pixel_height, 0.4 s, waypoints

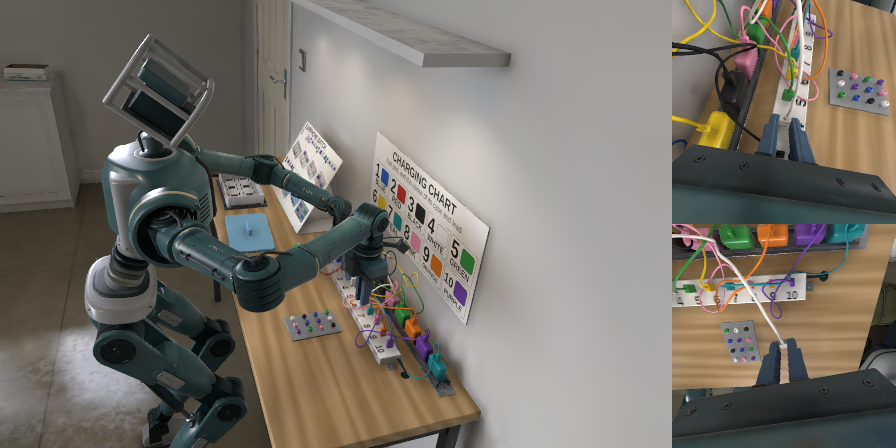R 109 733 968, 0 100 -1, 48 0 -88, 11. L 104 855 1234, 23 71 -67, -95 1 -32, 16. Base. Camera 910, 3 49 87, 100 -6 0

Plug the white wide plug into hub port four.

R361296177500500500489 L351278041501500501485 B500500500
